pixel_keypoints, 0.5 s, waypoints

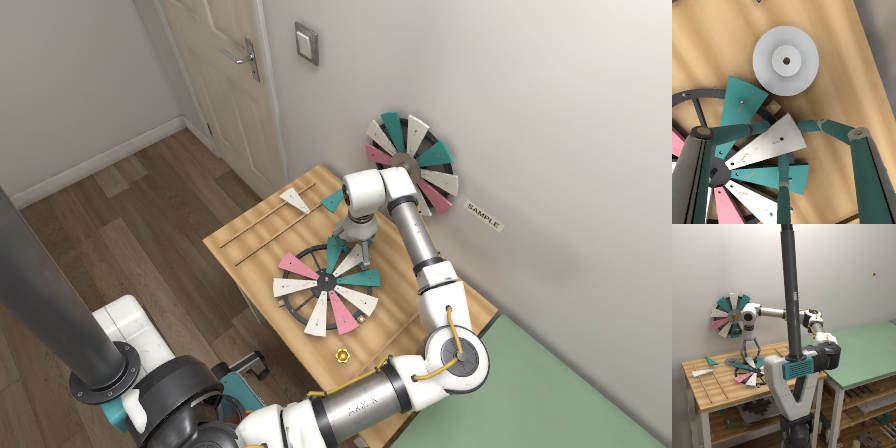R 64 85 957, 3 53 85, 96 22 -17, 45, tips 0 -29 199, 24 14 199, -26 15 199. Camera 867, 1 -56 -83

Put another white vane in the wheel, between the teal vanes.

R523512503512541502530547504t500504500i496496499m505495499
